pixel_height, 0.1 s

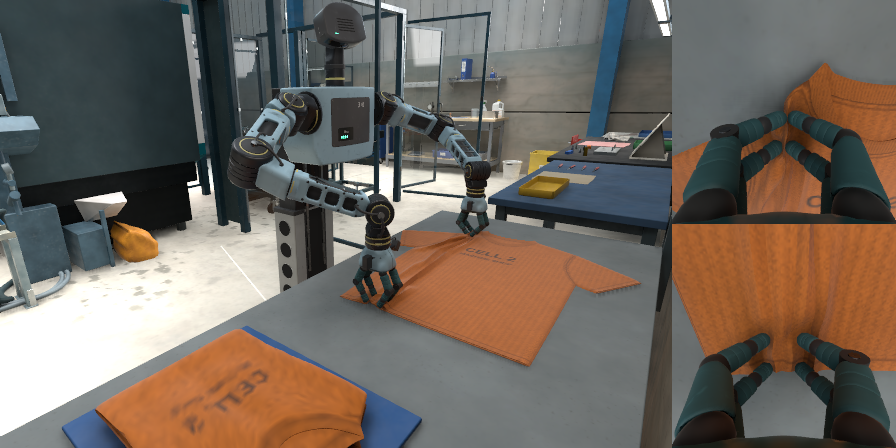R 91 470 868, 0 100 0, 77 0 -64, 27, tips 19 -22 131, 19 21 131, -19 20 130, -19 -21 130. L 471 472 1331, -1 100 0, 77 0 -63, 0, tips 18 11 127, 19 -5 125, -19 -9 127, -19 9 126. Base. Camera 486, -1 31 95, 100 2 0

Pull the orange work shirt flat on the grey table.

R376297013500500500487t500507498i500488497m500489497r500511497 L471232014t500496500i500504499m500507498r500492498 B500500500
